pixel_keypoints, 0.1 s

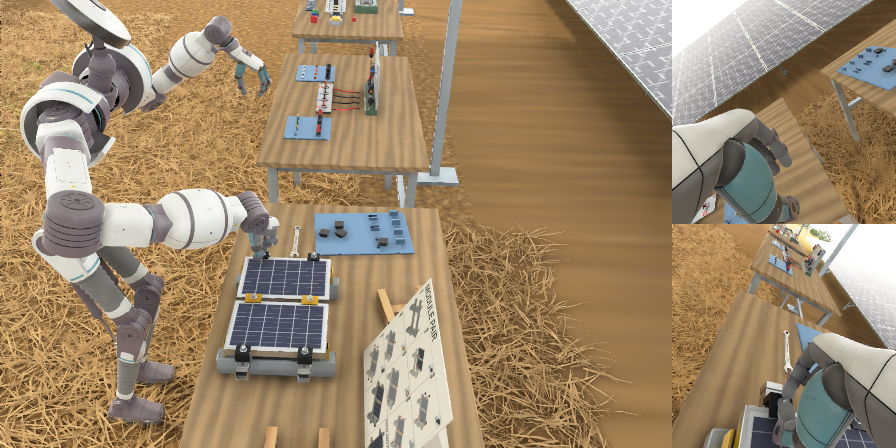R -211 89 1848, -3 83 56, 35 -51 78, 0, tips 23 43 133, 27 71 135, 9 54 81. L -319 -509 2404, -2 82 57, -100 -3 2, 40, tips 21 -28 153, 33 -89 155, 9 -88 155. Base. Camera 1232, 2 -83 -56

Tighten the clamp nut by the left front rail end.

R425494500424547499430541501t503512495i502489493m500501498 L414255500410300500423301500t500500500i500500500 B500500500
